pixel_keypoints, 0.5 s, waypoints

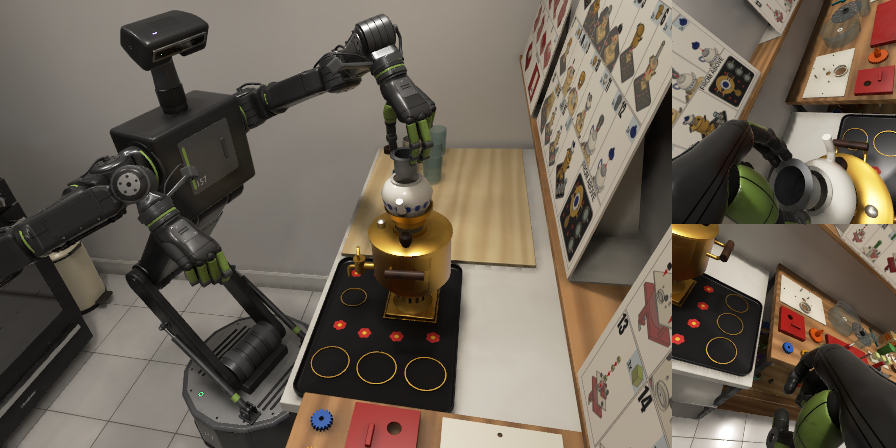R -231 107 909, 12 82 56, 83 23 -51, 8, tips 17 31 106, 18 64 108, 7 43 74, -10 41 66, -22 39 60. L 134 -138 932, 11 81 57, -51 -45 74, 54, tips 16 -8 125, 23 -77 125, 6 -78 125, -10 -42 58, -22 -41 52. Base. Camera 827, -12 -82 -56

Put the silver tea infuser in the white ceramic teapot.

R359506500370580502383587499t499500501i500500500m500500500r500500499l501501499 L566320513559400506578417518t500493500i500504499m500503500r501501501l500500500 B500500500
